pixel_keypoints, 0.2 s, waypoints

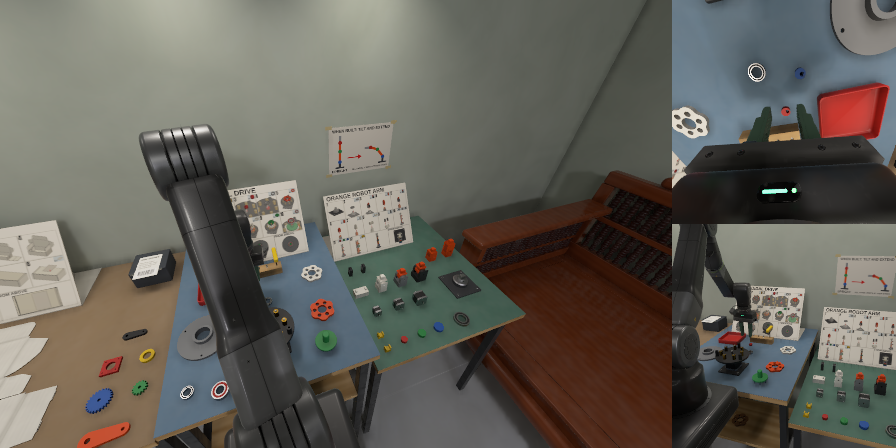R -288 184 874, 0 82 58, -97 14 -20, 36. Base. Camera 740, 0 -81 -58

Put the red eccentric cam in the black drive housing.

R408540546424575545408581541 B500500500
